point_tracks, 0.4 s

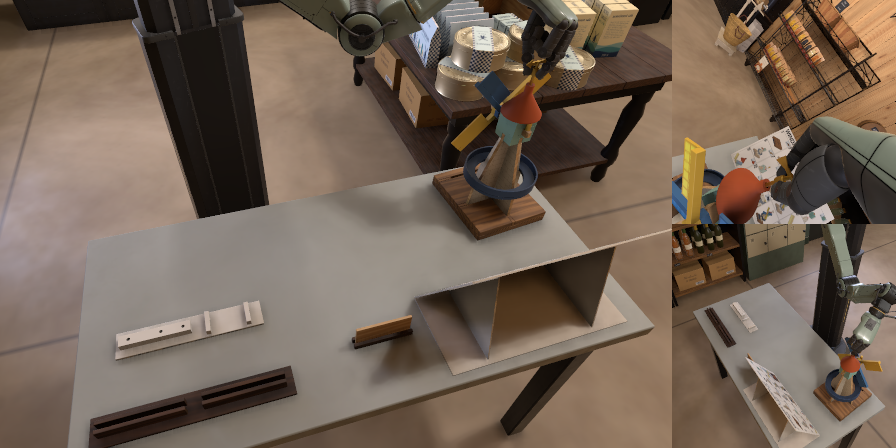R 413 -321 943, -13 84 52, 71 45 -55, 0, tips 20 43 149, 22 69 150, 8 55 76, -13 51 68. Camera 876, 0 -68 -74
0: (557.0, 4.5, 0.880)
1: (530.1, 66.7, 0.949)
2: (539.2, 69.2, 0.938)
3: (0.020, 0.043, 0.149)
4: (0.022, 0.069, 0.150)
5: (0.008, 0.055, 0.076)
6: (-0.013, 0.051, 0.068)

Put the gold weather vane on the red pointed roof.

0: (554.6, 10.6, 0.889)
1: (528.0, 71.7, 0.957)
2: (537.1, 74.3, 0.946)
3: (0.021, 0.054, 0.145)
4: (0.024, 0.059, 0.147)
5: (0.008, 0.054, 0.076)
6: (-0.013, 0.050, 0.068)
